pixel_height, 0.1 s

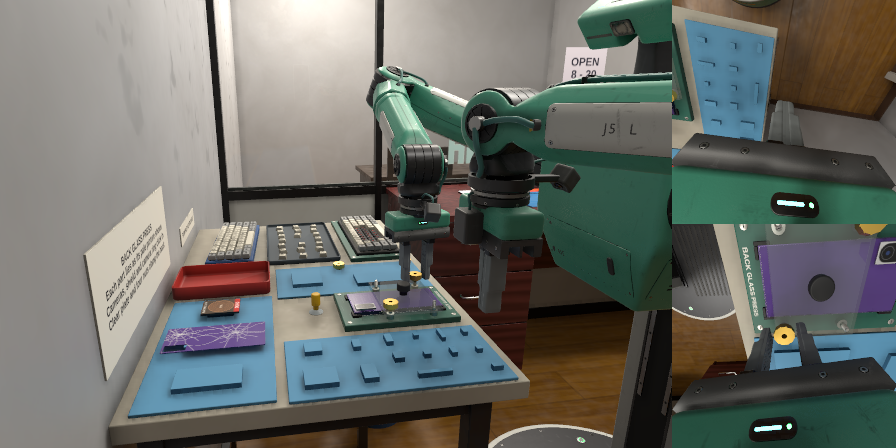R 147 332 821, 0 100 0, -96 0 -27, 30. L 180 240 505, -1 100 0, 16 0 -99, 0. Base. Camera 377, 0 27 96, 100 1 0

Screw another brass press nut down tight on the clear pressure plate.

R414272046500443500500 L488300137500500500501 B500500500
